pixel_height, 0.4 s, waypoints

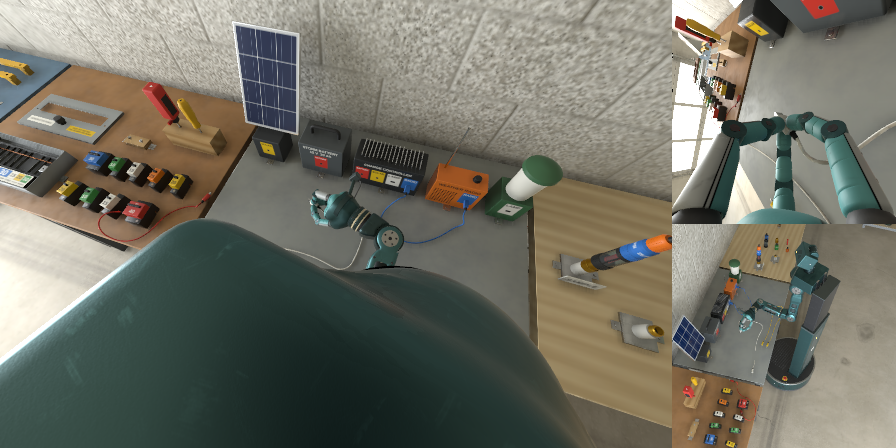R -57 621 365, -65 57 51, 44 83 -35, 4, tips 0 -8 149, 10 6 151, -10 6 151. Base. Head 41 64. Camera 720, 0 90 44, 100 0 0

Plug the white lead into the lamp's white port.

R353206107502525500507t500512493i471489479m529488479 B500500500
